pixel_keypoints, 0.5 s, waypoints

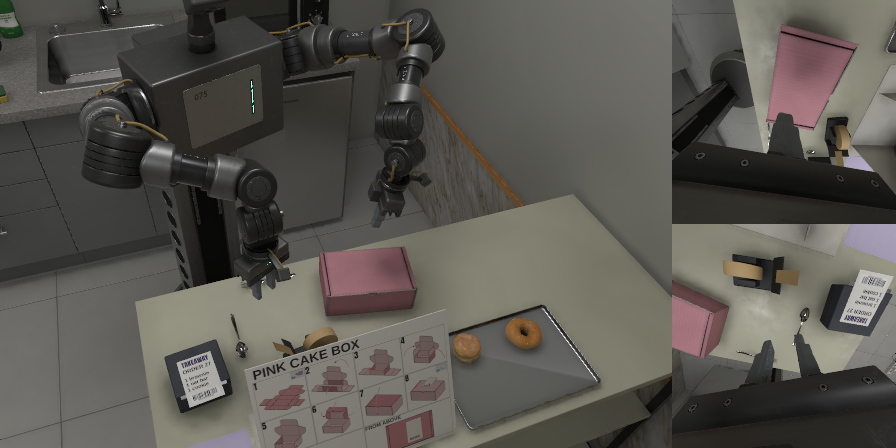R -155 138 1213, -5 70 72, -67 51 -54, 30. L 99 -5 1372, -25 69 68, 12 72 -69, 0. Base. Camera 1194, 5 -70 -71

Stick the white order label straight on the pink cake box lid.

R425540499436584500419604500 L554441499539500499537491499 B504500521
